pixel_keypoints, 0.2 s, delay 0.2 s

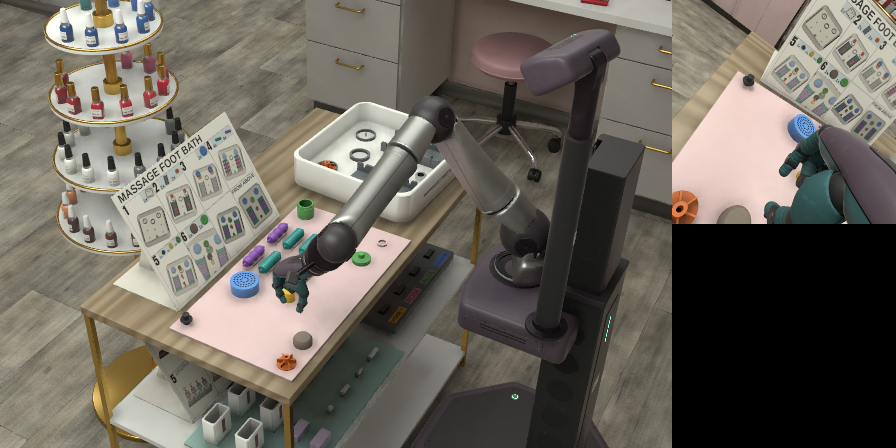R -95 167 2067, 0 80 60, -77 -38 51, 17, tips 15 24 124, 15 70 125, 6 43 74, -10 40 66, -22 39 60. Base. Camera 1474, 0 -80 -60

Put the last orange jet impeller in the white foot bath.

R449609475458681476442669476t500500500i500499500m500500500r500500500l500500500 B500500500
